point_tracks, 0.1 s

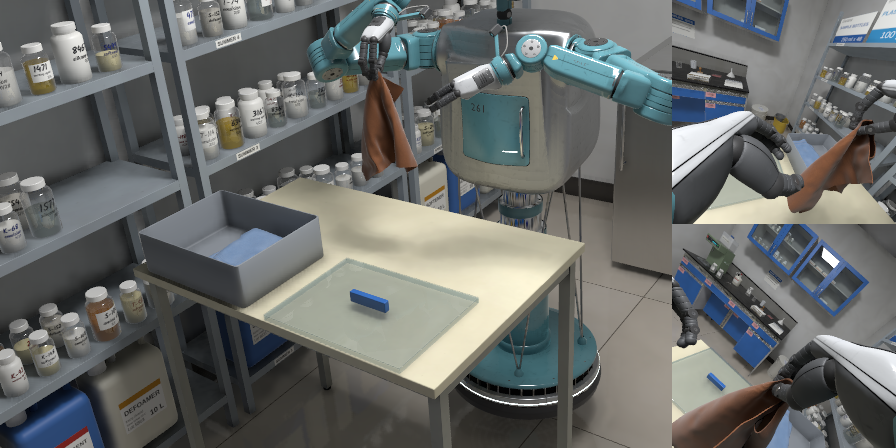R 91 -344 1815, -1 99 17, -57 13 -81, 0, tips 15 43 122, 20 55 125, 4 53 124. L 231 -278 1758, -58 29 76, 64 -41 65, 35, tips 15 -22 124, 21 -72 126, 4 -72 126. Base. Camera 953, -12 -89 -44
0: (375.7, 20.4, 1.794)
1: (376.8, 74.1, 1.823)
2: (372.2, 73.9, 1.806)
3: (0.015, 0.043, 0.122)
4: (0.020, 0.055, 0.125)
5: (0.004, 0.053, 0.124)
10: (476.9, 75.5, 1.667)
11: (444.9, 94.8, 1.776)
12: (431.2, 102.3, 1.740)
13: (0.015, -0.022, 0.124)
14: (0.021, -0.072, 0.126)
15: (0.004, -0.072, 0.126)
base: (0.000, 0.000, 0.000)

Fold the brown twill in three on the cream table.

0: (372.6, 21.1, 1.794)
1: (372.4, 74.7, 1.824)
2: (367.0, 74.4, 1.809)
3: (0.019, 0.066, 0.111)
4: (0.020, 0.037, 0.117)
5: (0.004, 0.046, 0.120)
10: (473.3, 78.1, 1.682)
11: (438.3, 94.7, 1.787)
12: (425.7, 102.3, 1.750)
13: (0.015, -0.022, 0.125)
